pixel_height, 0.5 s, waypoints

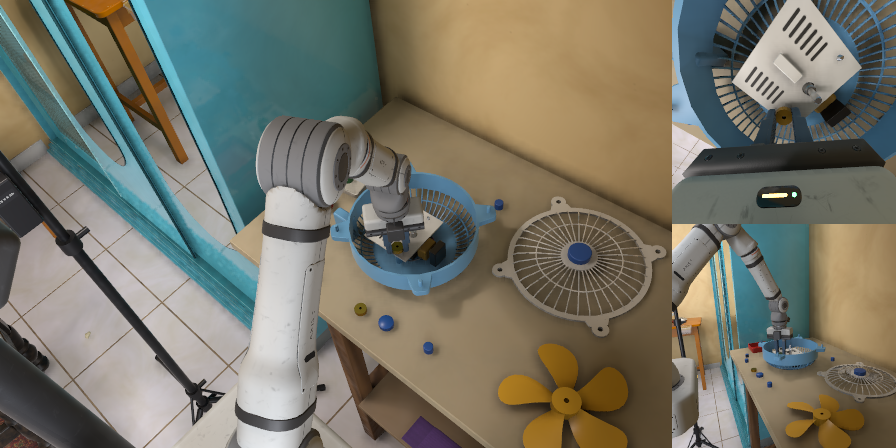R -41 1036 745, 0 100 1, 100 0 7, 22. Camera 1095, -12 78 61, 99 16 0

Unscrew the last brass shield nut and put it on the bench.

R396245059500377499478
